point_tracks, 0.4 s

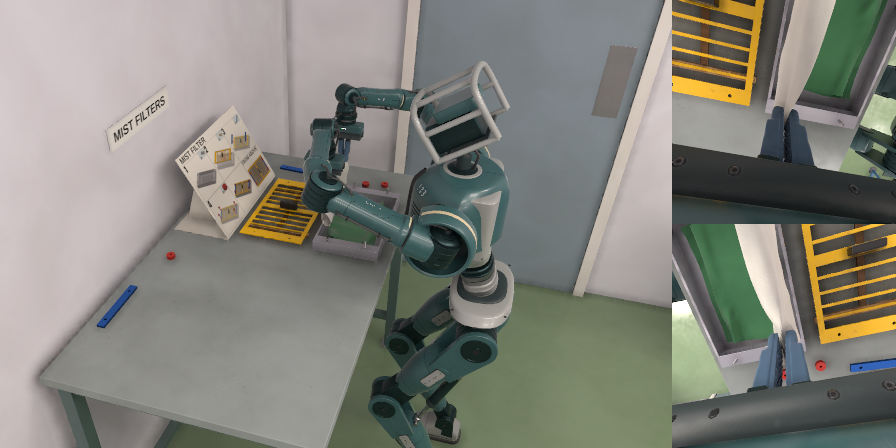R 25 -218 2016, -5 88 47, -96 -18 22, 6. L -31 -106 1864, 2 76 65, 96 17 -23, 4. Base. Camera 1171, 2 -82 -57
0: (344.8, 121.2, 1.959)
1: (346.4, 157.0, 2.013)
2: (338.8, 155.8, 2.019)
10: (323.3, 154.7, 1.786)
11: (328.4, 188.4, 1.861)
12: (321.0, 187.1, 1.867)
base: (0.000, 0.000, 0.000)

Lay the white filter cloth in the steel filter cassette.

0: (345.6, 118.2, 1.977)
1: (347.0, 153.6, 2.032)
2: (339.8, 152.5, 2.037)
10: (324.7, 151.4, 1.805)
11: (328.6, 184.7, 1.881)
12: (322.3, 183.6, 1.885)
